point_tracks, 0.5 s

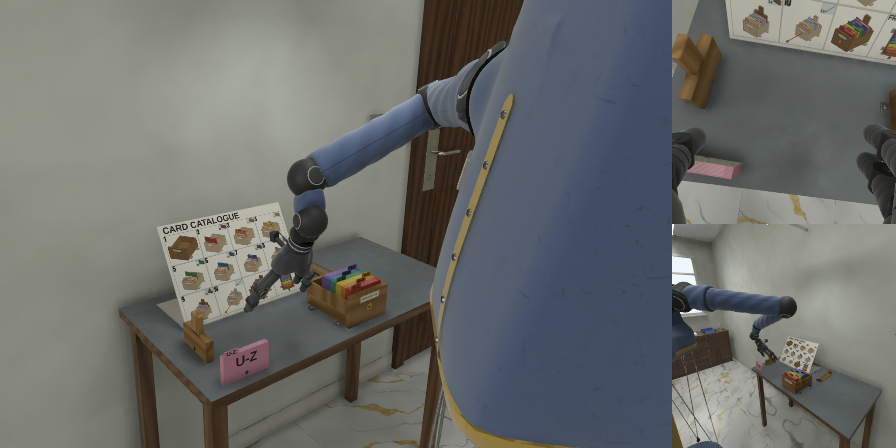R -150 176 1335, -35 70 62, 69 -26 68, 147, tips 0 -86 176, 15 84 178, -15 84 178. Base. Camera 788, 5 -94 -33
0: (290.3, 261.4, 1.261)
1: (249.9, 304.1, 1.278)
2: (300.1, 281.3, 1.392)
3: (0.000, -0.086, 0.176)
4: (0.015, 0.084, 0.178)
5: (-0.015, 0.084, 0.178)
base: (0.000, 0.000, 0.000)

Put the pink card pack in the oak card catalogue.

0: (273.1, 272.2, 1.208)
1: (231.6, 316.6, 1.227)
2: (285.4, 291.5, 1.340)
5: (-0.015, 0.083, 0.178)
